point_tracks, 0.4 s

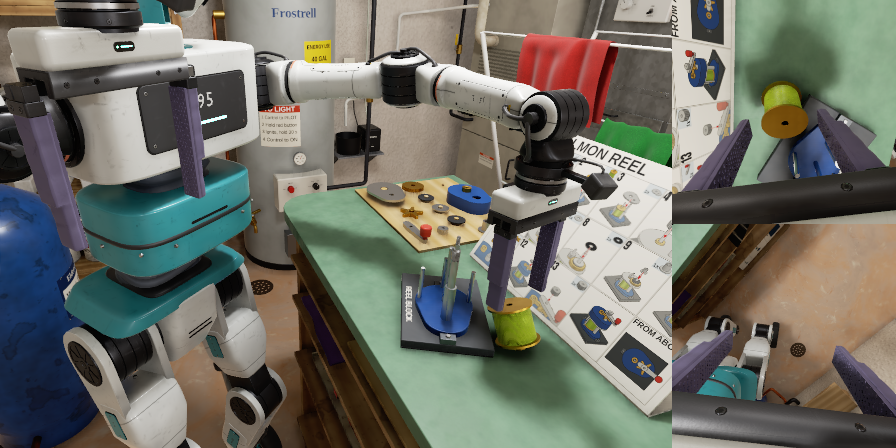R -197 -17 437, -1 89 45, -53 38 -76, 128. L 271 100 649, 0 91 42, -86 22 -46, 84. Base. Camera 476, 1 -89 -45
0: (113.6, 82.3, 0.383)
1: (196.0, 183.3, 0.494)
2: (66.2, 235.7, 0.381)
10: (531.4, 216.5, 0.599)
11: (492.2, 300.3, 0.625)
12: (538.6, 280.0, 0.673)
base: (0.000, 0.000, 0.000)

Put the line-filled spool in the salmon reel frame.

0: (113.8, 82.4, 0.383)
1: (196.2, 183.4, 0.494)
2: (66.4, 235.8, 0.381)
10: (528.0, 239.8, 0.611)
11: (491.0, 321.7, 0.637)
12: (535.2, 299.1, 0.687)
